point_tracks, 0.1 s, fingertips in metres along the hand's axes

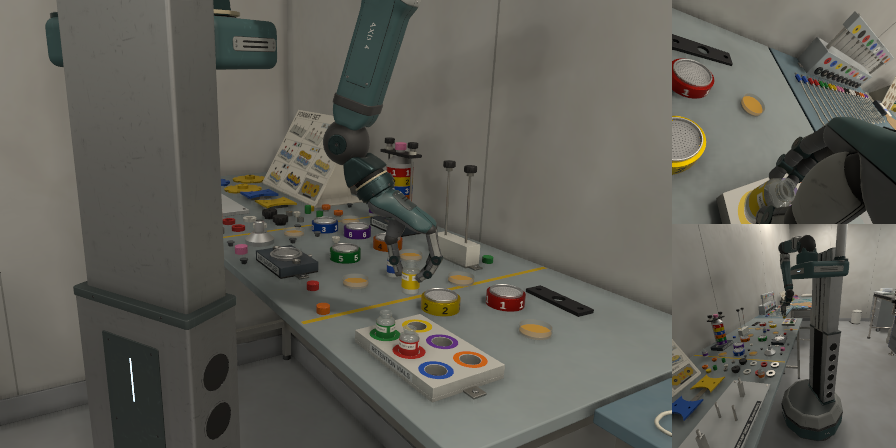R 124 77 968, -1 96 27, 90 13 -41, 23, tips 16 28 124, 23 66 125, 6 66 125. Base. Camera 444, 1 -96 -27
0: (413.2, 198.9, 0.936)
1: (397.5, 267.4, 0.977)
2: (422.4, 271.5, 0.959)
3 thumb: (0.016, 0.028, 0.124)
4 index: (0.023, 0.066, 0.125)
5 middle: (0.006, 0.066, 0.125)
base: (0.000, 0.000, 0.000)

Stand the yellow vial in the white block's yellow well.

0: (420.1, 219.8, 0.920)
1: (408.1, 289.0, 0.959)
2: (424.7, 292.4, 0.946)
3 thumb: (0.016, 0.037, 0.122)
4 index: (0.023, 0.060, 0.123)
5 middle: (0.006, 0.060, 0.123)
